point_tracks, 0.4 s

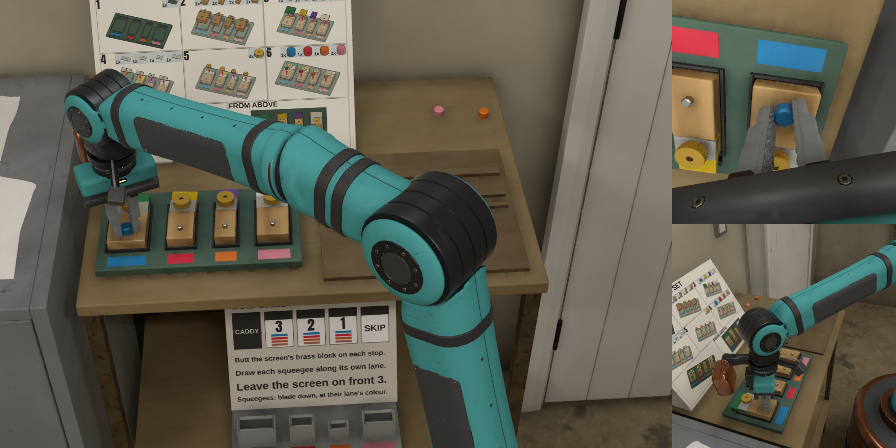R -317 2 1687, 0 73 69, -91 29 -30, 17. Camera 1211, -1 -73 -69
0: (113.4, 163.3, 1.605)
1: (136.3, 220.6, 1.693)
2: (112.8, 227.7, 1.682)

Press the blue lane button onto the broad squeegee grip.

0: (113.2, 161.7, 1.603)
1: (130.8, 220.5, 1.689)
2: (117.8, 224.5, 1.683)
